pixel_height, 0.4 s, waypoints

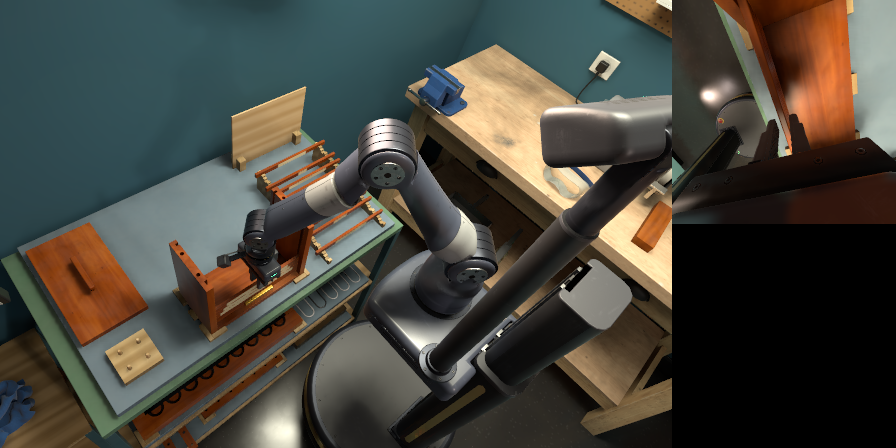R -24 1023 559, 0 100 0, -67 0 75, 18. Base. Camera 1146, 14 79 59, 99 -17 0

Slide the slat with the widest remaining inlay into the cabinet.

R264244257 B500500500
